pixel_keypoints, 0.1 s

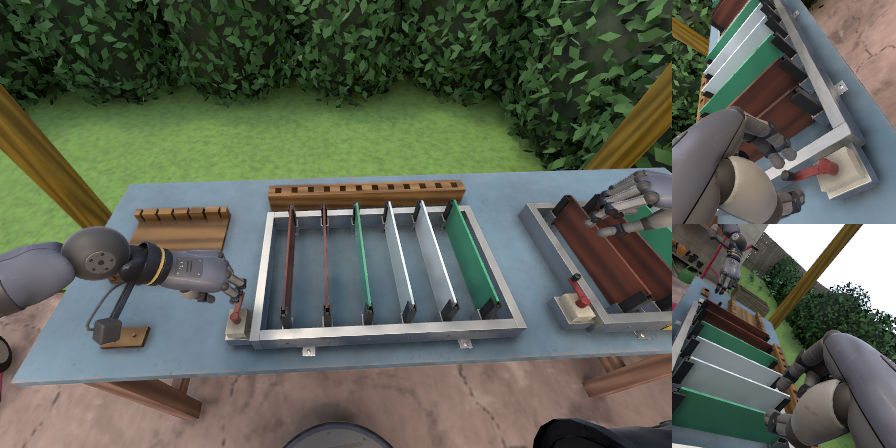R 450 4 500, -49 47 74, -84 -48 -25, 10, tips 15 29 125, 15 65 125, 6 43 74, -10 41 66, -21 39 60. L -221 141 567, -1 53 85, -99 13 -10, 27, tips 15 -26 125, 24 -68 126, 7 -68 126, -10 -40 66, -22 -39 60. Base. Camera 659, 0 -65 -76

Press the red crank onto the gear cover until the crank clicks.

R855443500765507499756497501t500501499i500499500m500500500r500500500l500500500 L369590523381625520402621517t500499500i500500500m500500500r500500500l500500500 B500500500
